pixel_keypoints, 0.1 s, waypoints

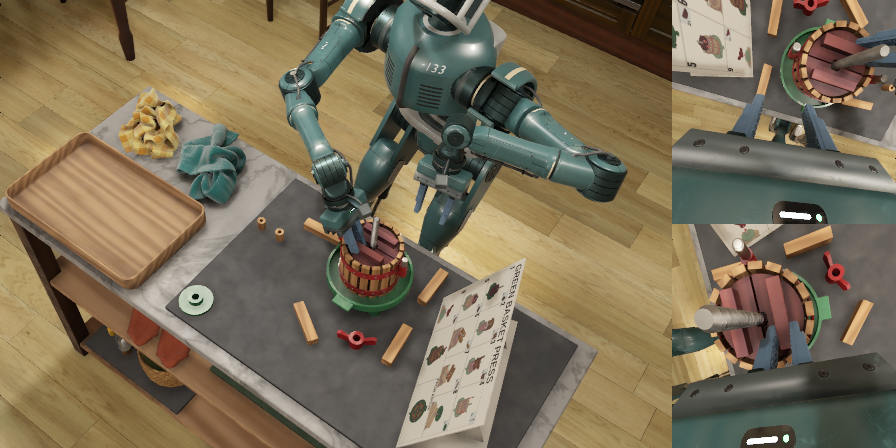R 48 45 1737, 30 75 59, -59 63 -51, 16. L 209 -25 1704, -20 79 59, -86 -43 29, 51. Base. Camera 1594, 4 -60 -80

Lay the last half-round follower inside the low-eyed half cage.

R505469500526520501514538500 L608414500 B499500500
